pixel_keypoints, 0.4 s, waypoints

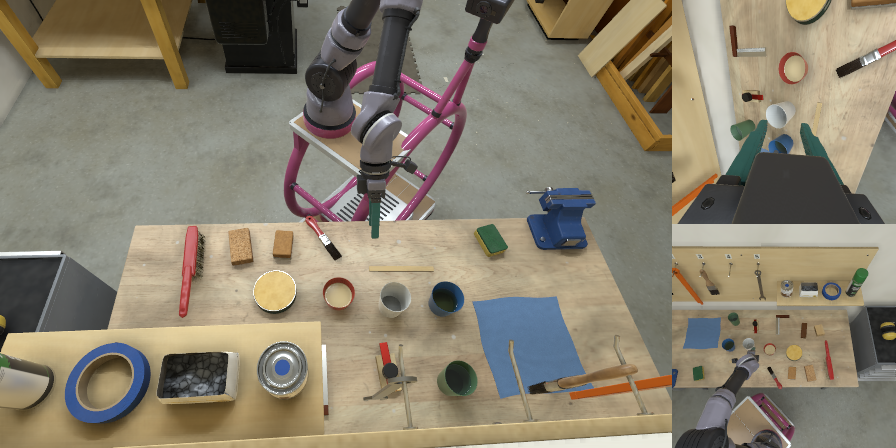R 93 8 884, 3 86 50, -1 -50 86, 48. Camera 1010, 5 -51 -86

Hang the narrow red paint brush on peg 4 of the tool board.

R512432554506501577514478562
